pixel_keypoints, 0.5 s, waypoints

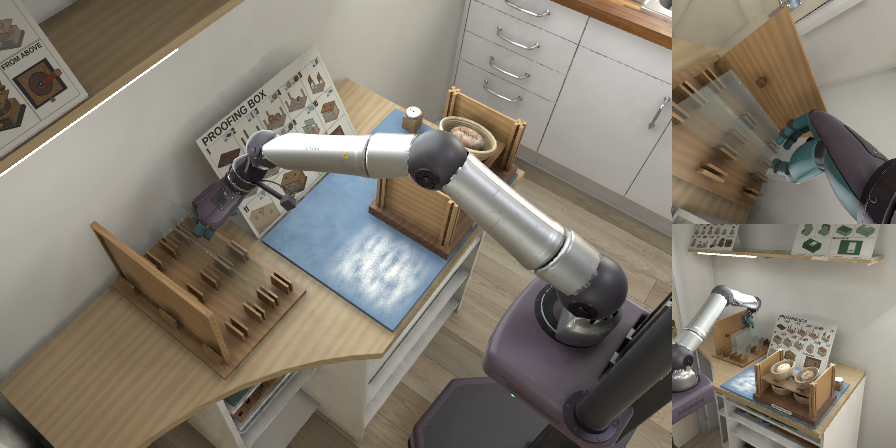R -262 5 1318, -32 31 89, -62 64 -45, 22, tips 15 29 124, 23 66 126, 6 65 125, -10 40 66, -22 39 60. Base. Camera 1283, -1 -57 -82

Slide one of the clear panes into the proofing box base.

R388488524387504523371524521t500500500i500500500m500500500r500500500l500500500 B500500500
